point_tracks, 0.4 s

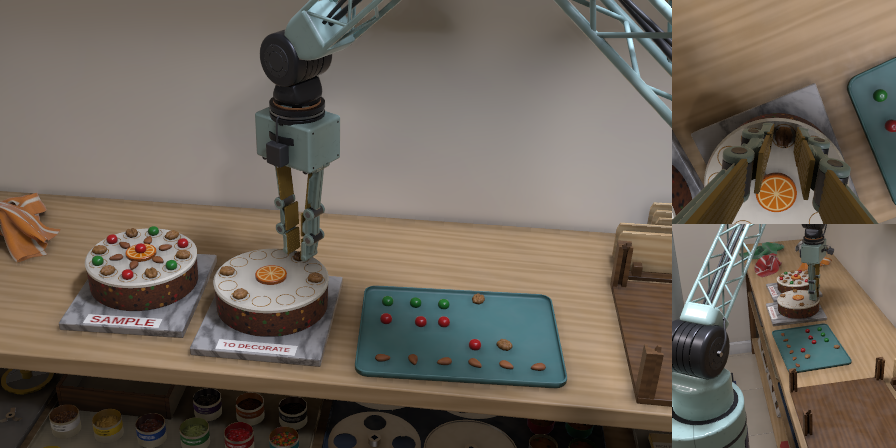R -63 31 1554, 0 87 49, 78 31 -55, 27. Camera 883, 0 -88 -48
0: (297.8, 179.2, 1.495)
1: (288.9, 236.7, 1.567)
2: (309.5, 245.3, 1.541)

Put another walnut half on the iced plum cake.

0: (339.9, 166.2, 1.477)
1: (326.9, 225.5, 1.547)
2: (353.4, 233.4, 1.523)
